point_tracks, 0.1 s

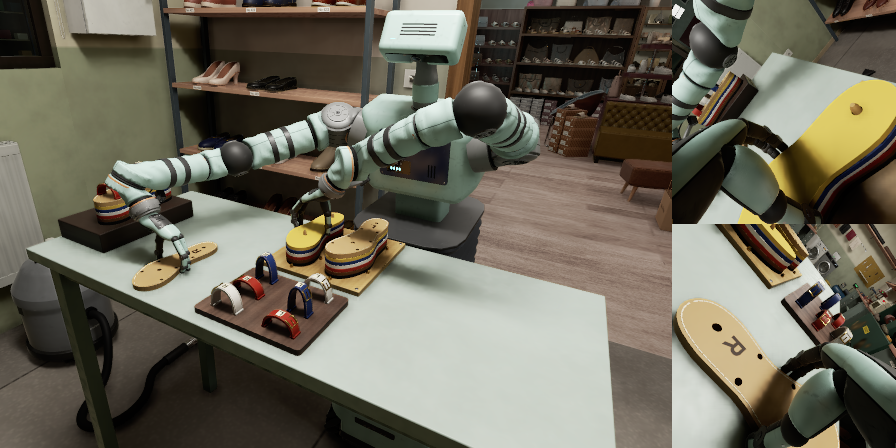R -368 86 938, -4 93 36, 87 21 -45, 70, tips 13 -2 104, 18 81 106, 3 80 105. L -57 7 1015, -7 93 36, 87 24 -44, 68, tips 13 2 104, 18 -76 105, 3 -79 105. Base. Camera 473, 3 -92 -40
0: (165.8, 210.8, 0.895)
1: (157.6, 256.2, 0.958)
2: (185.4, 266.3, 0.918)
3: (0.013, -0.002, 0.104)
4: (0.018, 0.081, 0.106)
5: (0.003, 0.080, 0.105)
10: (314.2, 178.2, 0.972)
11: (326.9, 230.5, 0.996)
12: (296.6, 221.8, 1.034)
13: (0.013, 0.002, 0.104)
14: (0.018, -0.076, 0.105)
15: (0.003, -0.079, 0.105)
base: (0.000, 0.000, 0.000)

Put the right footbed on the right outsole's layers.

0: (165.6, 211.4, 0.896)
1: (160.1, 257.8, 0.955)
2: (182.4, 265.8, 0.923)
3: (0.013, 0.004, 0.104)
4: (0.018, 0.077, 0.106)
5: (0.003, 0.075, 0.105)
10: (314.2, 171.8, 0.961)
11: (327.8, 224.9, 0.984)
12: (295.7, 215.9, 1.025)
13: (0.013, 0.004, 0.104)
14: (0.018, -0.079, 0.105)
15: (0.003, -0.081, 0.105)
